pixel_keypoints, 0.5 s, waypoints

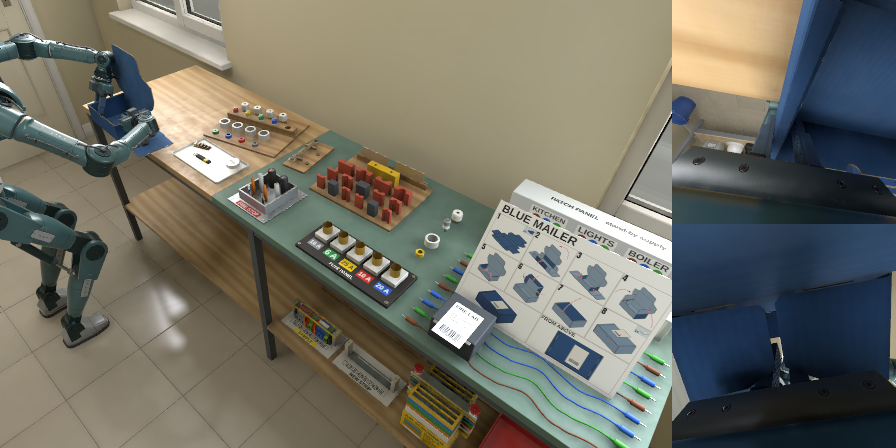R -839 -431 1843, -69 -32 65, -70 51 -50, 12. L -988 -477 1916, -32 87 37, 71 48 -52, 24. Base. Camera 1810, 1 -74 -67

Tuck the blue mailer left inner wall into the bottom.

R305350504297339505288345502 L269287501265330506262325501 B500500500
